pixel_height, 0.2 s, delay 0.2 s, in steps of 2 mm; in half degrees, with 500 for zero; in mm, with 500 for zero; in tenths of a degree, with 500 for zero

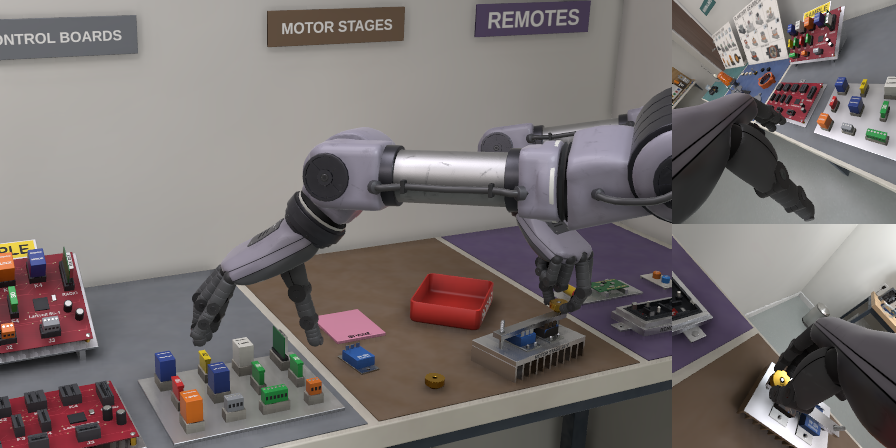R 334 545 1303, -1 100 0, 66 1 -75, 18, tips 15 29 125, 22 62 126, 5 62 125, -12 42 56, -28 40 51. L -73 447 969, 0 100 0, 99 0 -17, 96, tips 15 12 123, 26 -105 124, 5 -106 125, -16 -106 122, -40 -102 103. Base. Camera 1483, 1 32 95, 100 -2 0

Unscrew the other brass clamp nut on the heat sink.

R559297470500488499502t500499500i500501500m500501500r500500500l500499501 L260330518500500500500 B500500500
